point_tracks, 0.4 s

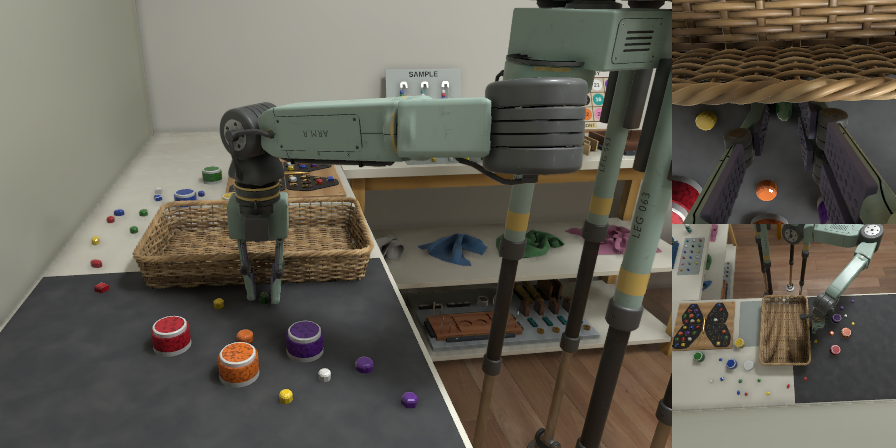R -112 98 802, 0 92 40, 100 -2 5, 25. Base. Camera 437, 0 -92 -40
0: (258.1, 214.6, 0.754)
1: (247.9, 286.5, 0.801)
2: (276.9, 285.9, 0.803)
base: (0.000, 0.000, 0.000)

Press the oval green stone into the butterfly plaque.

0: (258.3, 216.1, 0.755)
1: (256.0, 287.7, 0.802)
2: (268.9, 287.4, 0.803)
